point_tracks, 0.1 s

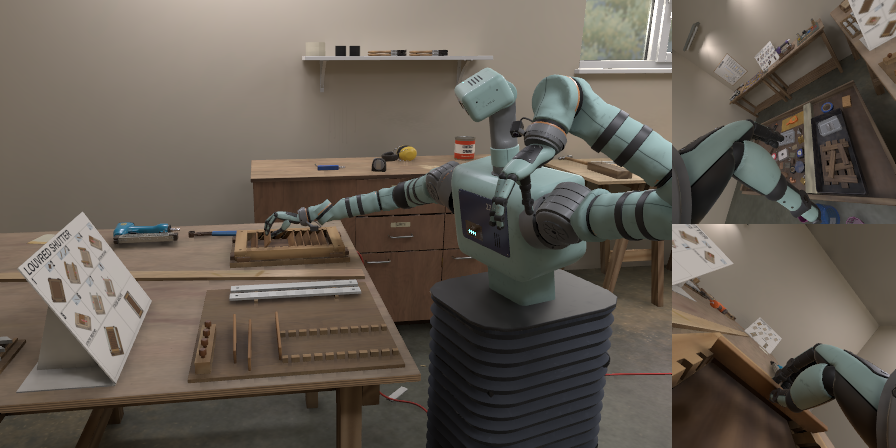R -227 32 1950, -65 74 14, -76 -63 -17, 1, tips 12 32 104, 21 45 106, 5 47 106. L 285 -14 914, 1 96 28, 74 -19 64, 81, tips 13 10 103, 18 -89 104, 3 -90 105. Base. Camera 1441, 0 -96 -28
0: (291.2, 206.3, 1.933)
1: (271.0, 234.4, 1.951)
2: (266.2, 230.5, 1.948)
3: (0.012, 0.032, 0.104)
4: (0.021, 0.045, 0.106)
5: (0.005, 0.047, 0.106)
10: (518.6, 139.2, 0.880)
11: (528.7, 208.6, 0.946)
12: (494.7, 220.0, 0.882)
13: (0.013, 0.010, 0.103)
14: (0.018, -0.089, 0.104)
15: (0.003, -0.090, 0.105)
base: (0.000, 0.000, 0.000)

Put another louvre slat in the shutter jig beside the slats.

0: (289.9, 207.8, 1.933)
1: (269.6, 235.8, 1.952)
2: (265.1, 232.1, 1.948)
3: (0.014, 0.045, 0.100)
4: (0.018, 0.038, 0.104)
5: (0.004, 0.042, 0.103)
10: (518.7, 139.2, 0.880)
11: (528.7, 208.5, 0.946)
12: (494.6, 220.0, 0.882)
